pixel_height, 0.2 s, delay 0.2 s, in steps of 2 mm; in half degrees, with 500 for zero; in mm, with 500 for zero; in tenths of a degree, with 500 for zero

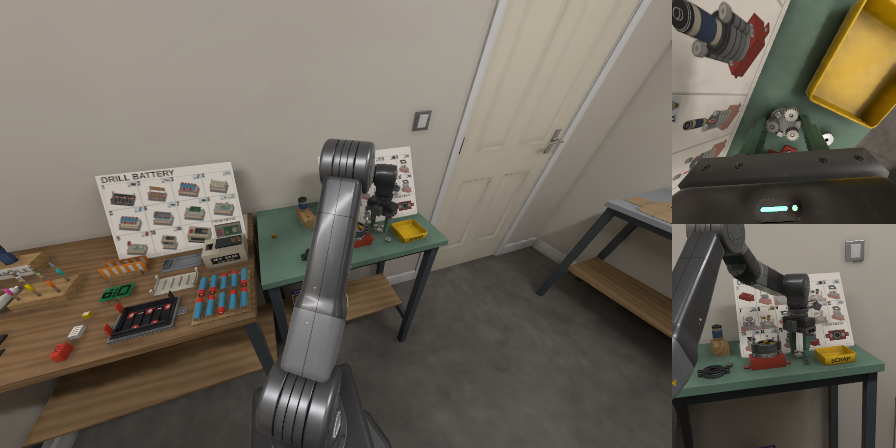R 176 553 732, 0 100 0, 77 0 -64, 48. Base. Camera 1427, 0 59 80, 100 0 0

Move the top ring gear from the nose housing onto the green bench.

R378225439500500500512 B500500500
